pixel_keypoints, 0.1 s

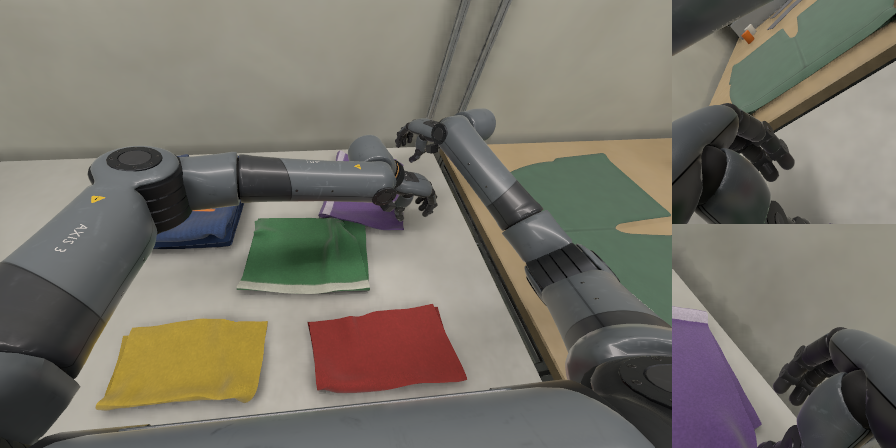R 216 -223 763, -14 39 91, -44 -85 29, 44, tips 17 16 124, 26 77 125, 6 77 125, -15 77 121. L 193 -28 632, 13 58 80, -96 28 -5, 44, tips 17 -16 124, 26 -77 125, 6 -77 125, -15 -77 121. Base. Head -5 52. Camera 1366, 0 -61 -79

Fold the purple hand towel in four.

R589339487575396490566375487t500500500i500501499m500500500r500500500 L582426486565483489587475488t500501500i500499500m500500500r499500500
